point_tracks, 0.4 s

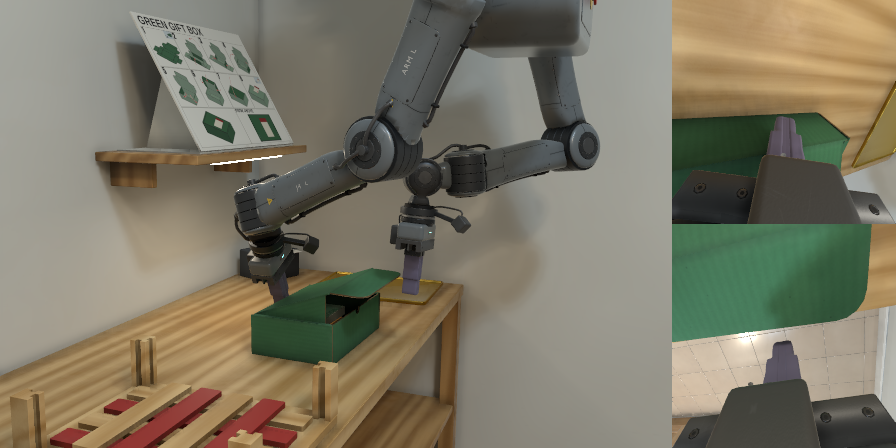R 140 120 1310, -10 99 8, 38 -4 92, 0. L -110 151 1409, 16 83 53, 36 -55 76, 0. Base. Camera 1241, 1 -99 -16
0: (416.5, 223.3, 1.300)
1: (408.2, 287.2, 1.301)
2: (411.1, 285.9, 1.319)
10: (268.3, 249.5, 1.346)
11: (282.6, 294.8, 1.417)
12: (278.5, 301.0, 1.401)
base: (0.000, 0.000, 0.000)

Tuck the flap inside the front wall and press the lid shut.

0: (392.4, 220.1, 1.316)
1: (391.9, 284.0, 1.310)
2: (395.2, 282.8, 1.329)
10: (268.4, 249.6, 1.346)
11: (282.7, 294.8, 1.417)
12: (278.6, 301.0, 1.402)
